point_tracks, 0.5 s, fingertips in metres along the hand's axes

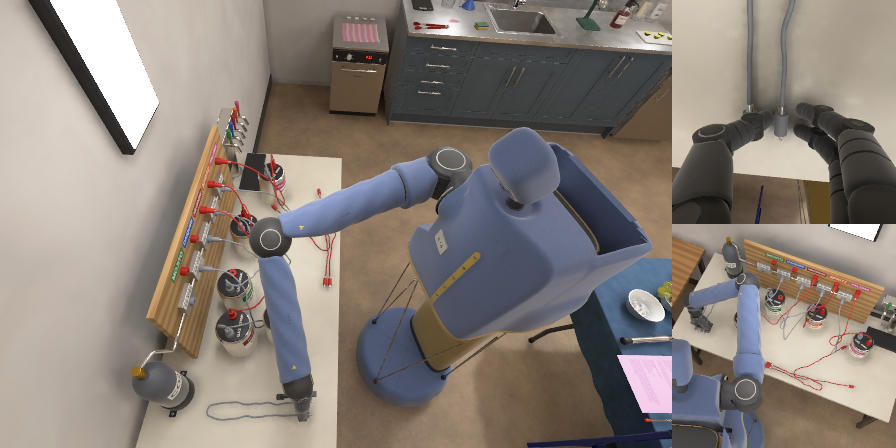R -123 661 1286, -5 57 82, -5 -82 57, 26, tips 0 -25 176, 15 24 178, -15 24 178. Base. Camera 1460, 6 -57 -82
0: (301.2, 394.5, 1.187)
1: (302.1, 406.6, 1.273)
2: (302.2, 392.9, 1.299)
3 thumb: (0.000, -0.025, 0.176)
4 index: (0.015, 0.024, 0.178)
5 middle: (-0.015, 0.024, 0.178)
base: (0.000, 0.000, 0.000)

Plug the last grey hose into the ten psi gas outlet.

0: (301.1, 394.6, 1.190)
1: (302.1, 405.5, 1.277)
2: (302.2, 394.1, 1.299)
3 thumb: (0.000, -0.020, 0.176)
4 index: (0.015, 0.020, 0.178)
5 middle: (-0.015, 0.020, 0.178)
